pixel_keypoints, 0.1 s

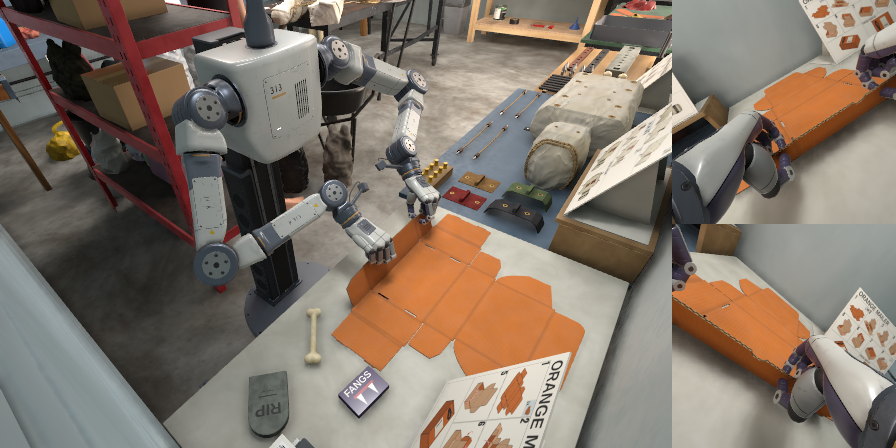R 122 103 988, 24 83 50, 73 19 -65, 0, tips 18 35 106, 20 49 106, 7 47 65, -10 43 56, -22 42 50. L 245 0 1098, 0 94 34, -61 -27 74, 0, tips 18 -35 105, 20 -54 107, 6 -46 63, -10 -43 56, -22 -42 51. Base. Camera 1555, -5 -76 -65

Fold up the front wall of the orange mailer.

R536501500542555500548558500t502516491i503489491m500499500r500500500l500500500 L586439500578496506588501494t499511501i498484500m500500506r500501504l500501503 B500500500
